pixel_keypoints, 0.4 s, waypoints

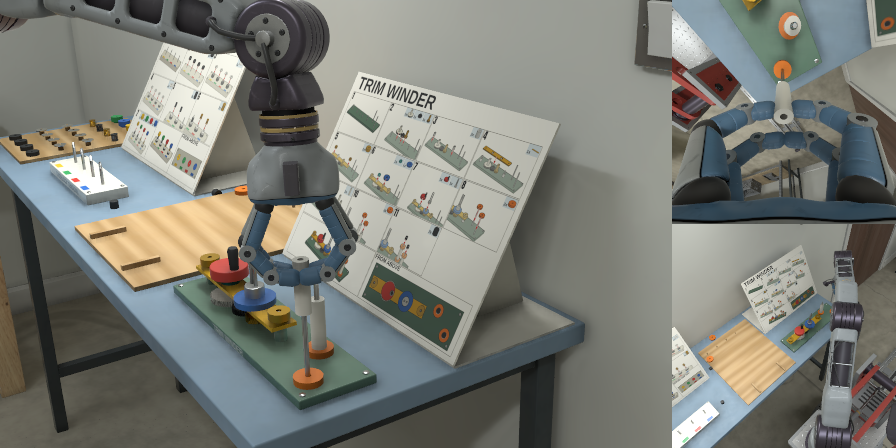R -36 63 908, 6 98 21, 100 -7 0, 12, tips 18 -14 130, 18 14 130, -18 6 127, -18 -7 127. Base. Camera 1335, -4 -94 -35

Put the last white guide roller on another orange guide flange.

R458466513458633513476631513t500507496i498490495m500498499r500501499 B500500500
